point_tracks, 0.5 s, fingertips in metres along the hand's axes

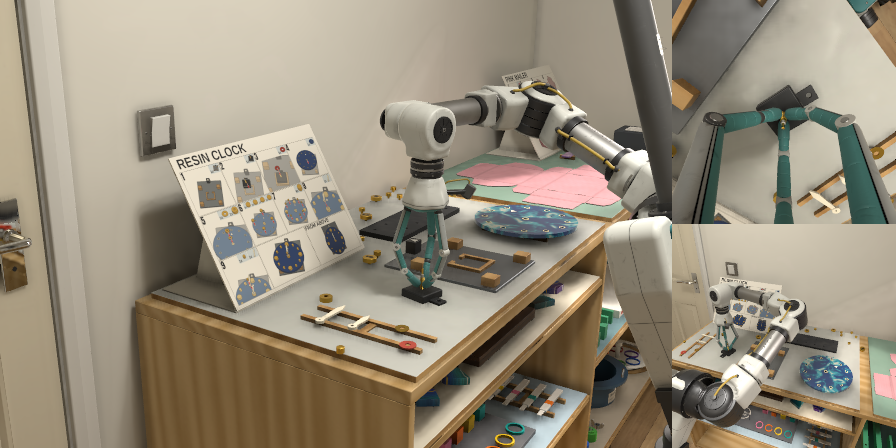R 162 106 1468, 0 95 30, -37 28 -88, 5, tips 0 -10 199, 7 4 200, -8 4 199. Base. Camera 1418, 0 -95 -30
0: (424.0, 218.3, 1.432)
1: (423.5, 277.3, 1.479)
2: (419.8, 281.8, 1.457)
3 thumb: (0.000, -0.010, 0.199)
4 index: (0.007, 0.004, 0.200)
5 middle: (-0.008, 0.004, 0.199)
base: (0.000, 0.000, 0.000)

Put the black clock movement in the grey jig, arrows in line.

0: (424.3, 208.4, 1.427)
1: (423.5, 268.3, 1.472)
2: (420.6, 271.8, 1.454)
3 thumb: (0.000, 0.002, 0.195)
4 index: (-0.006, -0.004, 0.193)
5 middle: (0.008, -0.005, 0.192)
